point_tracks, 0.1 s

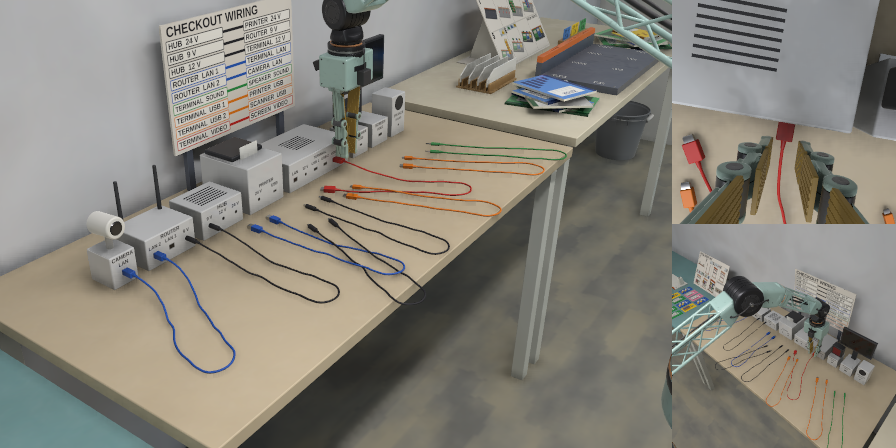R 27 -198 1854, 1 88 47, 56 -40 73, 28. Base. Camera 1567, -1 -88 -47
0: (345.4, 99.2, 1.797)
1: (340.2, 147.8, 1.836)
2: (350.7, 141.8, 1.871)
base: (0.000, 0.000, 0.000)

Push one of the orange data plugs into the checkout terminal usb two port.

0: (359.3, 99.5, 1.782)
1: (352.9, 150.6, 1.810)
2: (365.2, 140.5, 1.868)
